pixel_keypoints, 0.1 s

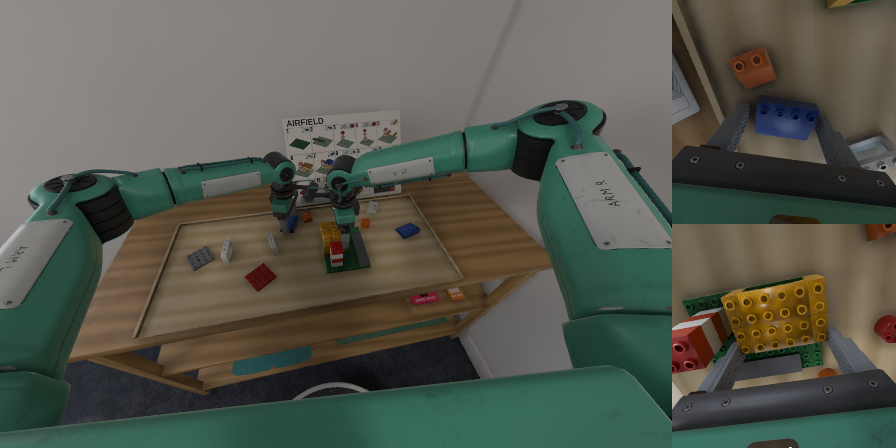R 17 23 688, -1 68 73, -16 -72 67, 94. L -155 -7 756, 0 69 72, -15 71 -68, 78. Base. Camera 569, 0 -69 -73

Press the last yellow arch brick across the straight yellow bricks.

R506466500508530505502492495 L448455500449512500457482500 B500500500
